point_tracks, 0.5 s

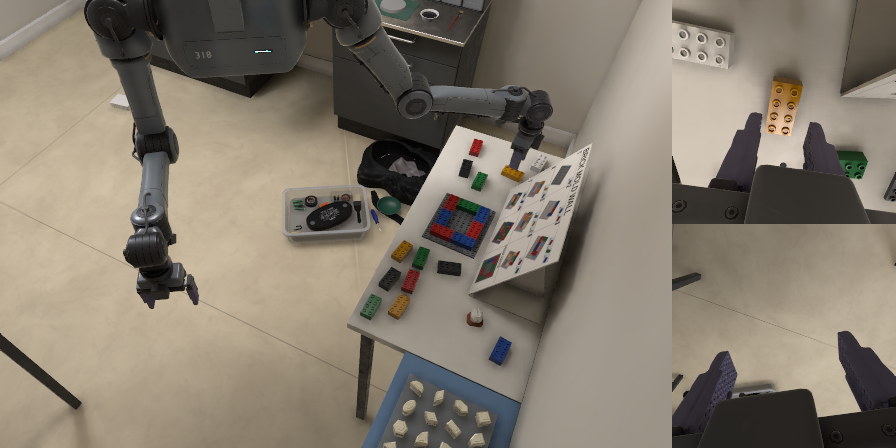R -393 183 1228, 1 62 79, -100 8 -5, 94. L 562 -197 1574, 1 62 78, -59 64 -50, 40. Base. Camera 1193, -1 -62 -79
0: (158.3, 271.7, 1.134)
1: (196.2, 296.7, 1.231)
2: (148.5, 300.6, 1.225)
10: (527.8, 129.7, 1.480)
11: (512.6, 165.0, 1.559)
12: (520.6, 153.8, 1.589)
base: (0.000, 0.000, 0.000)

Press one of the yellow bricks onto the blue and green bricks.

0: (158.5, 271.8, 1.134)
1: (196.4, 296.8, 1.231)
2: (148.7, 300.7, 1.226)
10: (522.8, 142.0, 1.519)
11: (508.3, 175.7, 1.599)
12: (516.2, 164.6, 1.628)
